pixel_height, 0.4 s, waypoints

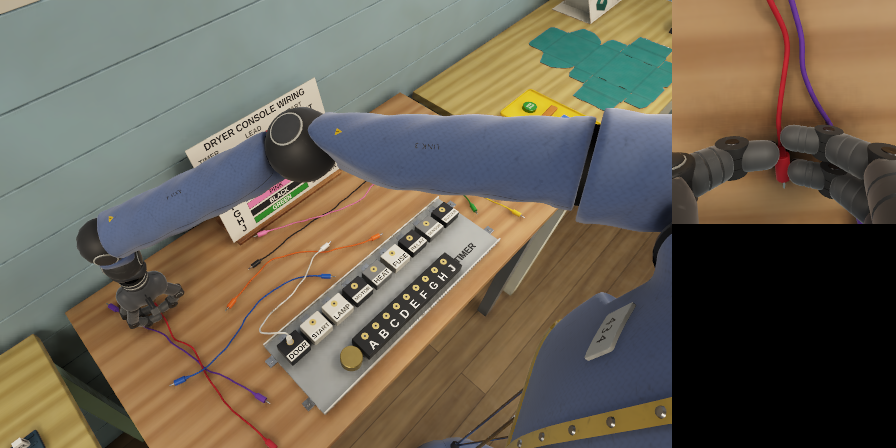R -471 1023 494, -6 100 5, -81 -2 -59, 3, tips 0 -16 158, 15 6 160, -15 14 160. Base. Camera 1031, -1 80 60, 100 2 0

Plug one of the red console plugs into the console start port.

R145296148478512502497t500504499i500498498m500496499 B500500500
